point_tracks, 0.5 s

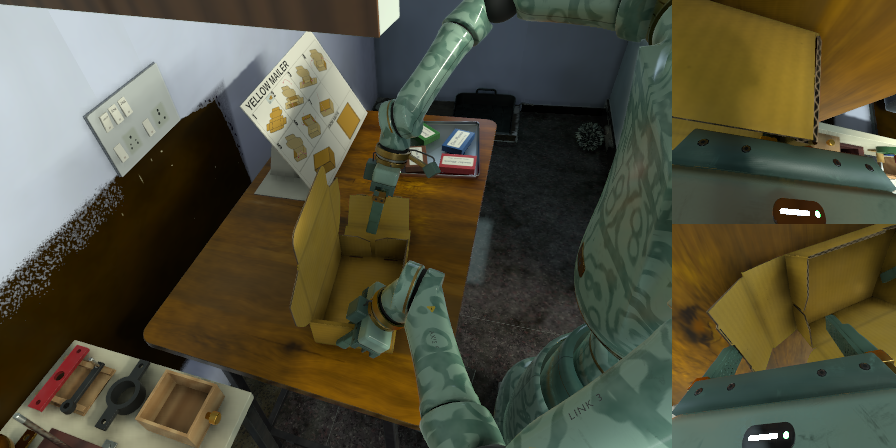R 87 -20 931, -17 86 49, -24 44 -86, 110. L 16 207 799, -51 51 69, -22 70 -68, 9. Base. Camera 730, -13 -71 -70
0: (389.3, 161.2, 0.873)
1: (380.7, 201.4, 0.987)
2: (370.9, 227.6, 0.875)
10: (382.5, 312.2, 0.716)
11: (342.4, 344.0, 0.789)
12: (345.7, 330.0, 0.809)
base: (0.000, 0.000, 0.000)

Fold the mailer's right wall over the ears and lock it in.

0: (375.2, 180.1, 0.853)
1: (375.8, 221.7, 0.963)
2: (364.9, 249.9, 0.849)
10: (383.8, 316.9, 0.724)
11: (342.8, 344.9, 0.799)
12: (345.1, 335.3, 0.813)
